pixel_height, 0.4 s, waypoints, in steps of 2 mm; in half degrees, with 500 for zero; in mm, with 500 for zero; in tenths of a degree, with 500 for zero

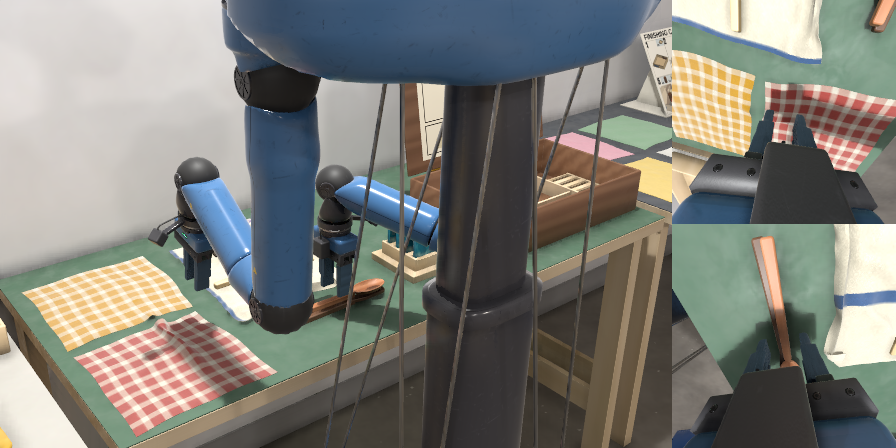R -10 823 1473, -1 100 1, -61 -1 79, 44. L -276 761 1394, -10 98 14, 57 17 -80, 30. Base. Camera 1678, 0 42 91, 100 1 0

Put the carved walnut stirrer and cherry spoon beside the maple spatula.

R335290421499501500492 B500500500
